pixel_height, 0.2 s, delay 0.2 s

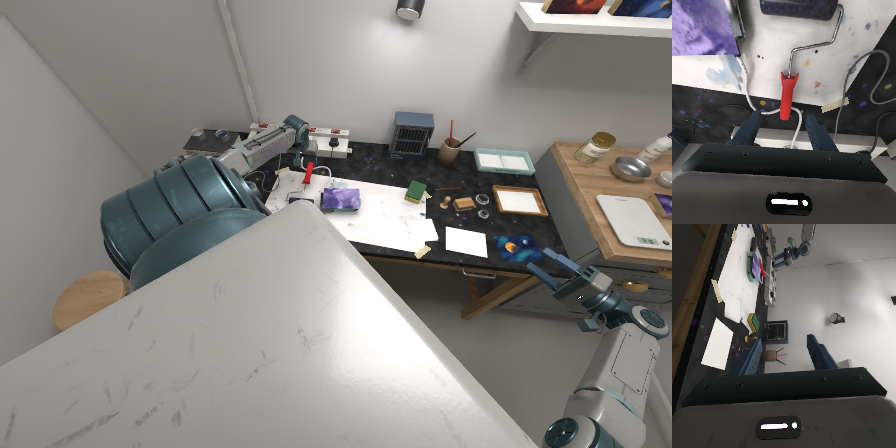R 530 609 290, -61 9 79, -5 -100 7, 65. L -122 718 782, 4 95 31, -99 0 13, 64. Camera 849, 0 83 55, 100 0 0

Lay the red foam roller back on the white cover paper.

done
